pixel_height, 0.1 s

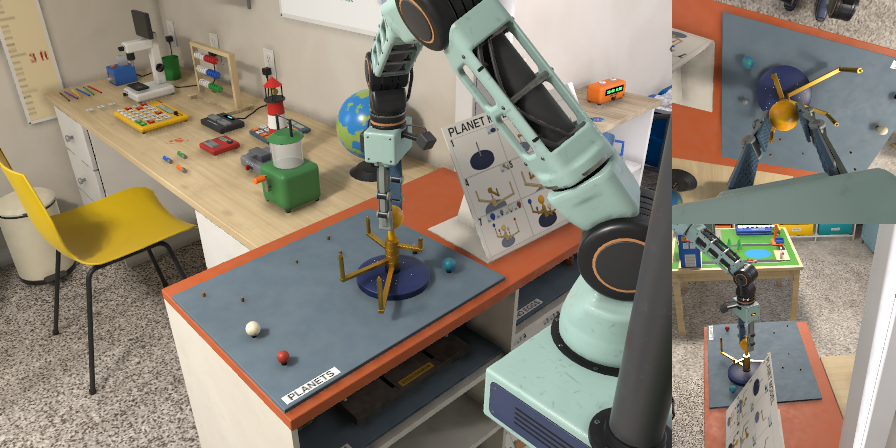R 65 584 1066, 0 100 0, -41 0 -91, 43. Camera 747, -3 49 87, 100 7 0

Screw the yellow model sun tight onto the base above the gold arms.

R390212163500499500514
